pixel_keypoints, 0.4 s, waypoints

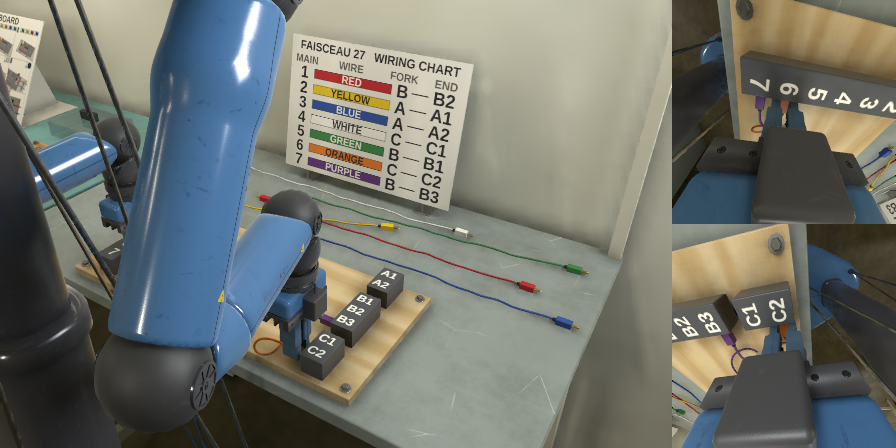R -59 181 918, -1 85 53, -54 45 -71, 11. L -357 52 1129, 1 85 53, 54 -45 71, 11. Base. Camera 1534, 0 -85 -53

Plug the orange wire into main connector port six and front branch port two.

R457584501468667505451694494 L293455500314533503297549497 B500500500
